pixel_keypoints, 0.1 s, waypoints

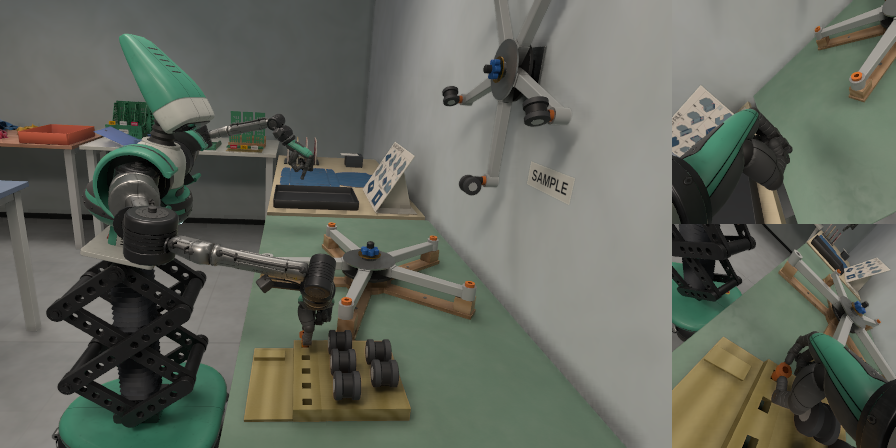R -64 246 1000, -6 95 31, -8 -31 95, 10, tips 18 30 106, 18 66 106, 6 44 64, -9 41 57, -21 40 52. L -129 -181 1765, -6 95 31, -100 -6 0, 0, tips 21 -44 80, 18 -48 125, 6 -44 74, -10 -40 66, -22 -39 60. Base. Camera 590, 6 -95 -31

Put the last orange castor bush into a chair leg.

R468566522466645527466638517t500507497i501493498m500500499r500500500l500500500 L467381500463427500468428500t499499500i500500500m501500500r500500500l500500501 B501500500
